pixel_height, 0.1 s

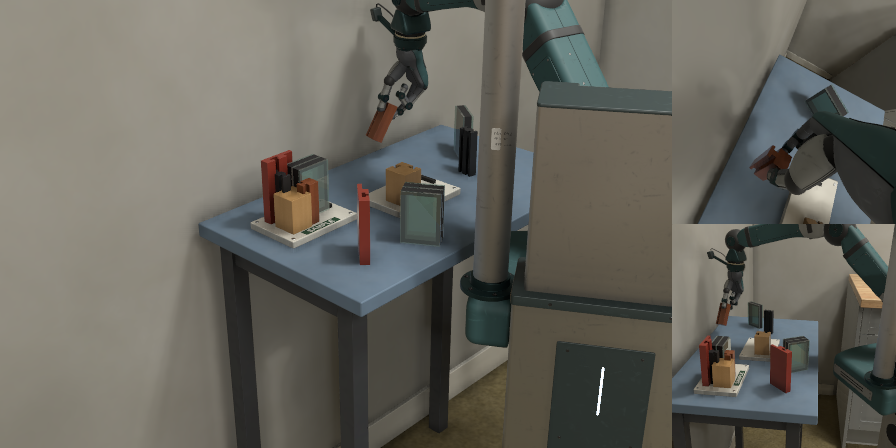R 92 656 1851, -56 80 -22, 71 60 37, 9, tips 15 29 124, 16 63 125, 6 44 63. Base. Camera 781, -1 44 90, 100 2 0

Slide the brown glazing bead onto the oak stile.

R388108127501496500491t501513496i502486495m500500500 B500500500
